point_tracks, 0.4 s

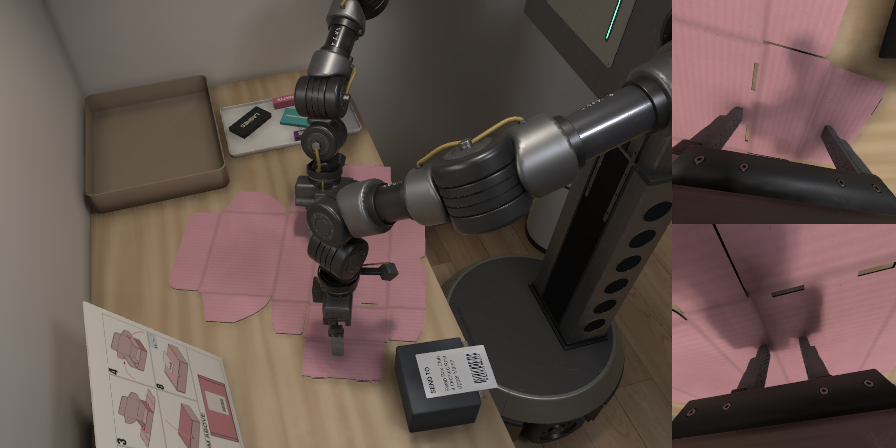R -22 22 1239, 0 88 48, 100 5 -8, 42. L 8 176 1109, 2 65 76, -8 76 -65, 110. Camera 1770, -3 -65 -76
0: (323.7, 179.8, 1.181)
1: (309.0, 233.0, 1.241)
2: (339.1, 234.4, 1.236)
10: (338.1, 281.3, 1.018)
11: (336.5, 351.3, 1.067)
12: (341.9, 290.0, 1.151)

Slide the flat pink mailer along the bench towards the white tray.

0: (324.1, 168.6, 1.212)
1: (311.2, 221.3, 1.272)
2: (340.8, 221.0, 1.270)
10: (353.4, 262.8, 1.051)
11: (354.0, 332.0, 1.098)
12: (353.3, 273.7, 1.184)
